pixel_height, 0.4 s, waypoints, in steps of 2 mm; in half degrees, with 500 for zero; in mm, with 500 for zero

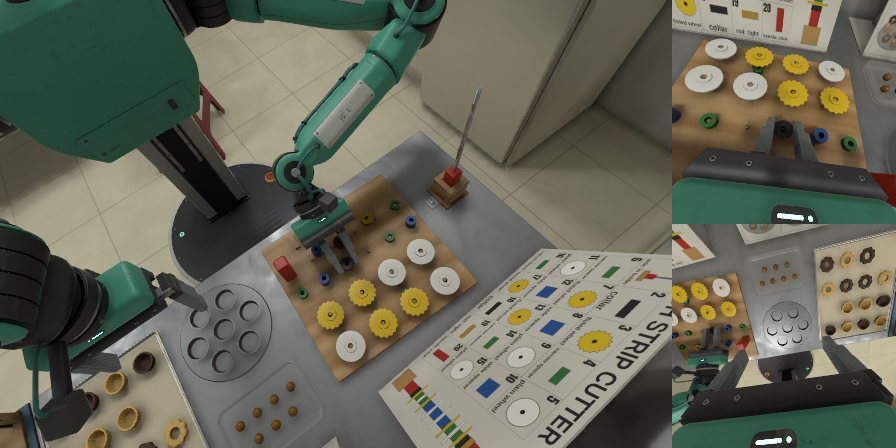R -276 410 66, 0 100 0, -82 0 -58, 110. L -64 663 234, 40 67 -63, -84 0 -54, 27. Camera 1457, -11 90 43, 99 13 0

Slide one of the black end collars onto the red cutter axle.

R153330523500500500500 L372204460500500500473
